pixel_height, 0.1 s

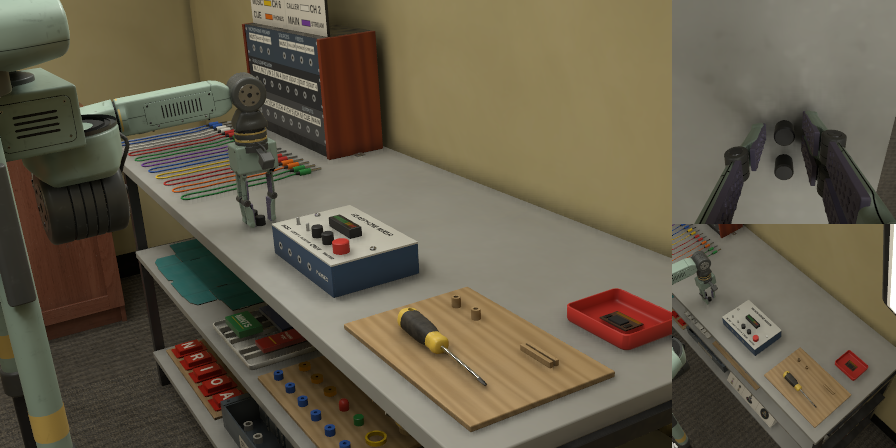R -198 552 1617, 0 100 0, -89 0 -45, 36. Base. Camera 576, -3 34 94, 100 8 0

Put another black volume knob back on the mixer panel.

R259213022500500499500
